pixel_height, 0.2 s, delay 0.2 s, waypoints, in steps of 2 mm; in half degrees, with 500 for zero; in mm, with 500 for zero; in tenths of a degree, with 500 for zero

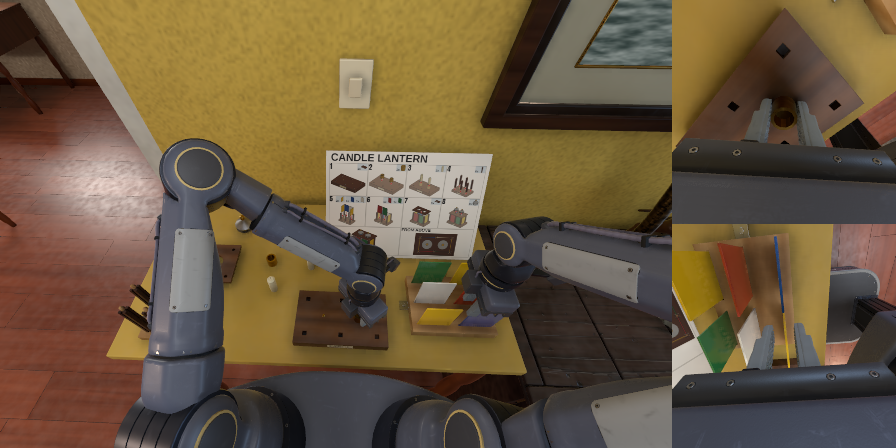R 280 573 246, 0 100 0, -5 0 -100, 22. L 56 685 266, 0 100 0, 59 0 -81, 28. Base. Camera 1528, 0 78 62, 100 0 0

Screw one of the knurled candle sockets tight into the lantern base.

R471303477 L358314422500427500507 B499500500
